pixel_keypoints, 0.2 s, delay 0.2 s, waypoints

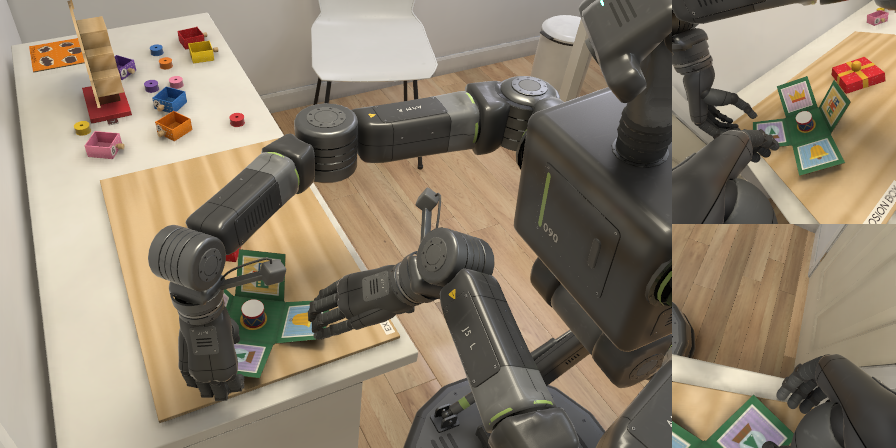R -149 196 925, 6 29 95, 5 95 -29, 43, tips 15 18 124, 22 76 125, 3 76 125, -13 77 122, -28 79 110. L 40 128 937, 1 48 88, 100 -4 1, 96, tips 15 20 118, 21 -115 119, 4 -115 120, -12 -116 117, -28 -113 96. Base. Camera 1664, 1 -72 -69

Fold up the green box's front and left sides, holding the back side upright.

R379693509399677506399733509t500506500i499496500m501495500r500494500l501494500 L527578500565625499487630500t500500500i500500500m500500500r500500500l500500500 B500500500
